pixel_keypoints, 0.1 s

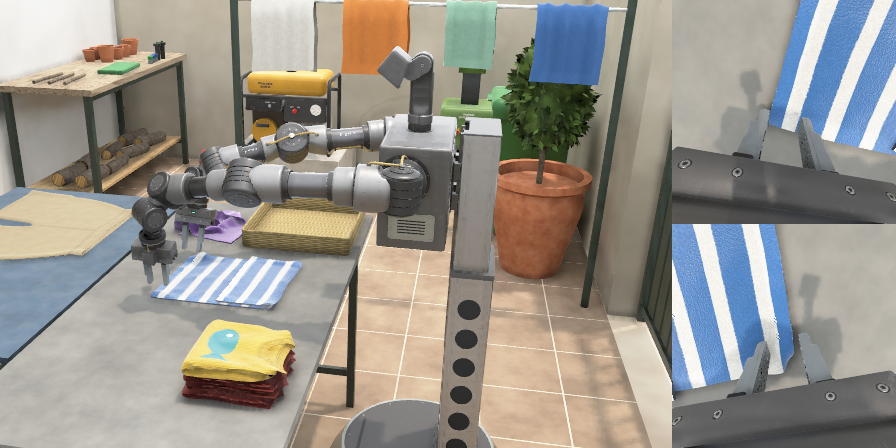R -436 68 2177, -13 98 11, -98 -15 15, 35. L -486 152 1965, -2 85 53, 98 11 -13, 35. Base. Camera 923, 1 -93 -37

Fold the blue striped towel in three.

R360481504364541502347537502 L319535504332590504313586504 B500500500
